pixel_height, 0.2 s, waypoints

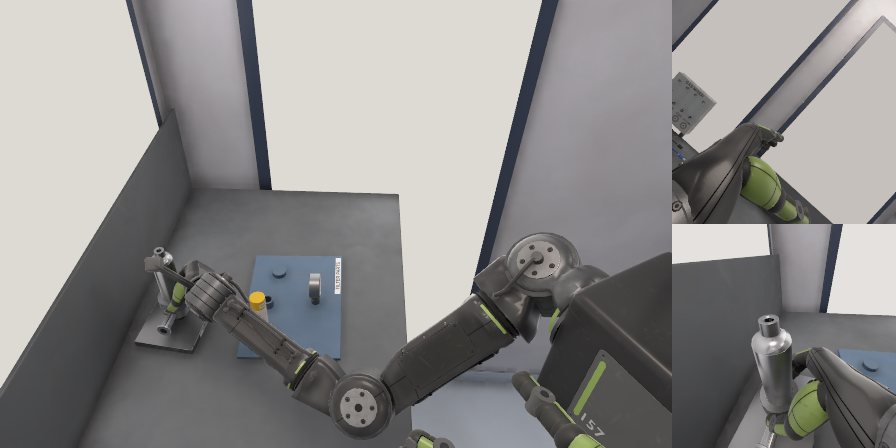R -322 779 687, -62 78 11, 15 -2 99, 51, tips 15 13 124, 24 78 126, 6 79 126, -9 41 57, -21 40 52. L 100 347 192, -59 2 81, 79 23 57, 96, tips 15 12 123, 21 -106 124, 4 -106 125, -13 -107 122, -28 -104 102. Base. Camera 851, 0 65 76, 100 0 0

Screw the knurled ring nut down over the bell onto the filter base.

R174296072500515500485t502523496i499486498m500486497r499501499l500500500 L478416503500500500500 B500500500
